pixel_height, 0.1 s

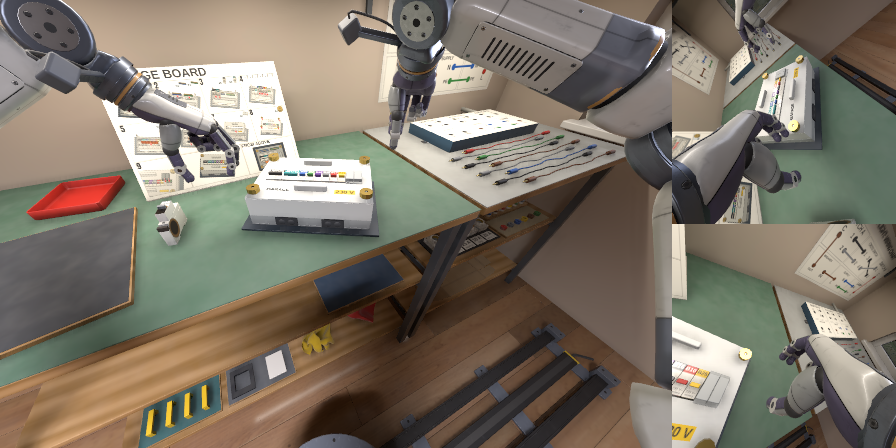R 124 169 477, 0 100 1, 25 -1 97, 61, tips 15 9 124, 24 84 126, 7 85 125, -10 40 66, -21 39 59. L -238 203 383, 0 100 0, -91 0 -42, 56, tips 15 -11 124, 24 -82 125, 6 -83 125, -10 -40 66, -21 -39 59. Base. Head -2 41. Camera 338, 0 66 75, 100 0 0

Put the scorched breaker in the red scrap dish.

R411134179499462500500t500500500i500500500m500500500r500500500l500500500 L190171134500461500499t500501500i500500500m500500500l500500500 B500500500
